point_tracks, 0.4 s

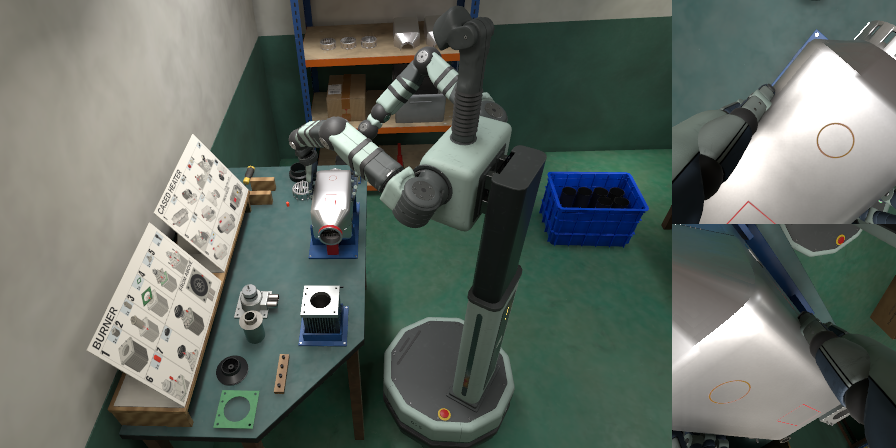R 4 -158 1737, -88 47 10, 48 88 6, 24, tips 42 88 62, 22 120 81, 4 129 86, -15 122 81. L -22 -150 1726, 84 42 34, 54 -61 -58, 25, tips 47 -87 63, 23 -121 81, 4 -129 86, -14 -122 81. Base. Camera 2060, -7 -73 -68
0: (366.1, 161.7, 1.725)
1: (333.1, 172.7, 1.736)
2: (339.1, 183.6, 1.738)
3: (0.042, 0.088, 0.062)
4: (0.022, 0.120, 0.081)
5: (0.004, 0.129, 0.086)
6: (-0.015, 0.122, 0.081)
10: (299.1, 164.5, 1.685)
11: (332.2, 175.9, 1.712)
12: (325.3, 184.4, 1.739)
13: (0.047, -0.087, 0.063)
14: (0.023, -0.121, 0.081)
15: (0.004, -0.129, 0.086)
16: (-0.014, -0.122, 0.081)
base: (0.000, 0.000, 0.000)

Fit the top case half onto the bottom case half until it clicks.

0: (363.7, 163.2, 1.726)
1: (330.5, 173.1, 1.735)
2: (335.7, 183.7, 1.738)
3: (0.040, 0.087, 0.065)
4: (0.024, 0.115, 0.086)
5: (0.005, 0.127, 0.088)
6: (-0.015, 0.122, 0.082)
10: (301.7, 166.4, 1.694)
11: (334.2, 178.0, 1.721)
12: (330.0, 183.8, 1.739)
14: (0.023, -0.114, 0.088)
15: (0.004, -0.127, 0.088)
16: (-0.013, -0.112, 0.091)
